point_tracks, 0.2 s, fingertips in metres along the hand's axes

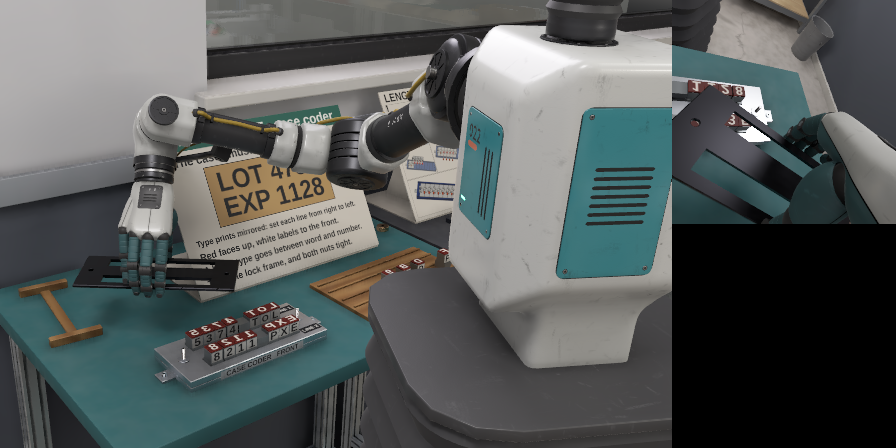R -270 74 1175, -5 90 44, 3 44 -90, 86, tips 15 -3 125, 21 98 125, 4 98 125, -12 98 122, -28 93 108. Base. Camera 637, 5 -92 -38
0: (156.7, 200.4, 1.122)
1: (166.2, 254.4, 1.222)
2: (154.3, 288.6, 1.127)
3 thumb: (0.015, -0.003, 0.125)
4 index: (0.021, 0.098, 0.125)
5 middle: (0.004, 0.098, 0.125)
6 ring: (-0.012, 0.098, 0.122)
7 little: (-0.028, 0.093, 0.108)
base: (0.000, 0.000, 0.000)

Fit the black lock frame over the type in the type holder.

0: (179.4, 200.4, 1.114)
1: (180.0, 256.6, 1.207)
2: (182.2, 286.5, 1.128)
3 thumb: (0.015, 0.033, 0.124)
4 index: (0.021, 0.077, 0.126)
5 middle: (0.004, 0.088, 0.125)
6 ring: (-0.012, 0.093, 0.122)
